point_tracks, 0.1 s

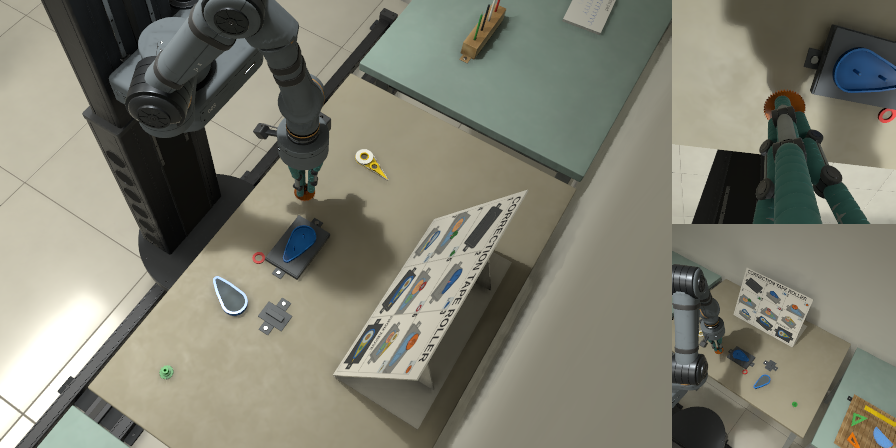R -68 -81 1452, -3 48 88, 39 81 -43, 13. Camera 1308, 3 -48 -88
0: (302.6, 154.0, 1.346)
1: (300.7, 179.6, 1.459)
2: (306.4, 191.8, 1.444)

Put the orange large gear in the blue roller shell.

0: (300.7, 177.5, 1.319)
1: (302.1, 201.9, 1.431)
2: (302.3, 213.9, 1.417)
